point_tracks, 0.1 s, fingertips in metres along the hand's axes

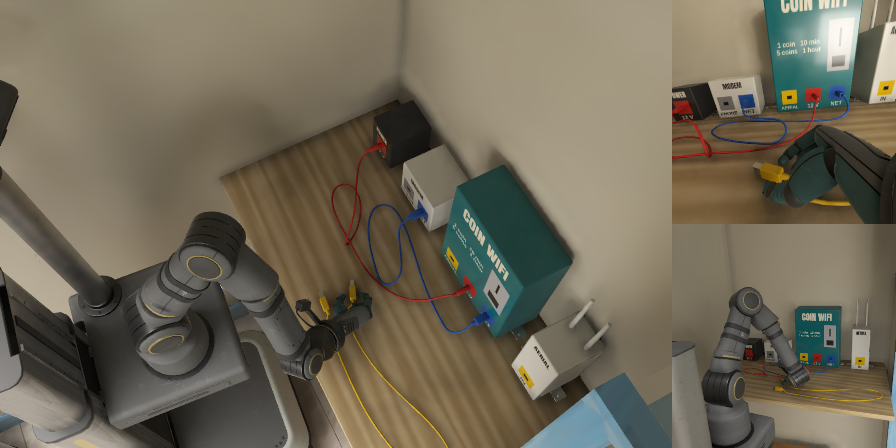R 35 149 1481, -4 -41 91, 100 -8 1, 16, tips 13 20 104, 13 60 105, 5 36 62. Base. Camera 2254, -4 -43 -90
0: (355.7, 327.5, 1.372)
1: (343.2, 296.6, 1.481)
2: (360.5, 295.1, 1.481)
3 thumb: (0.013, 0.020, 0.104)
4 index: (0.013, 0.060, 0.105)
5 middle: (0.005, 0.036, 0.062)
base: (0.000, 0.000, 0.000)

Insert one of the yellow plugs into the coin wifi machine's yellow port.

0: (355.6, 327.3, 1.373)
1: (343.3, 296.4, 1.483)
2: (360.7, 295.0, 1.483)
3 thumb: (0.014, 0.020, 0.104)
4 index: (0.013, 0.060, 0.106)
5 middle: (0.006, 0.036, 0.062)
